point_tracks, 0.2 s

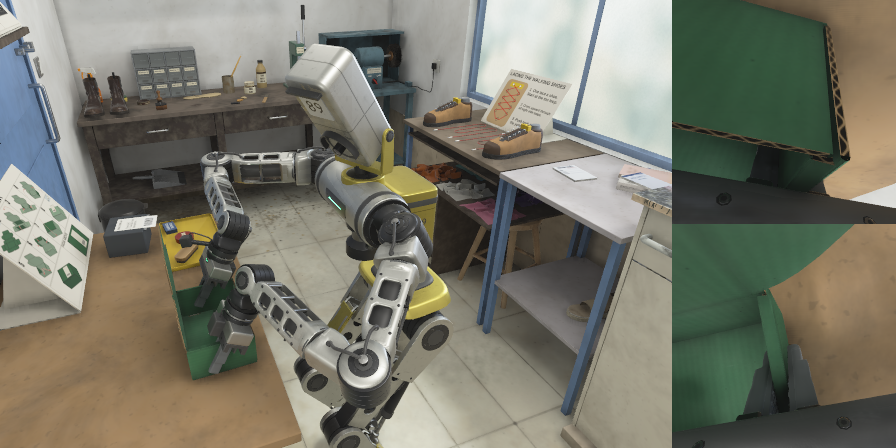R -329 182 1128, -45 86 24, -38 -43 82, 9. L -250 288 964, -44 86 25, 38 44 -81, 9. Base. Camera 1563, -1 -88 -48
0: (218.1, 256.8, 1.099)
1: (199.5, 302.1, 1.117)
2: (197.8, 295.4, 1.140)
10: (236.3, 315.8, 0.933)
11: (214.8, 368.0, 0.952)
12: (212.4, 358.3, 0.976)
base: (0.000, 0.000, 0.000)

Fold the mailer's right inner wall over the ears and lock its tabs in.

0: (217.8, 257.1, 1.098)
1: (199.2, 301.9, 1.117)
2: (197.7, 296.2, 1.137)
10: (236.5, 316.2, 0.934)
11: (214.6, 368.1, 0.953)
12: (212.3, 358.7, 0.976)
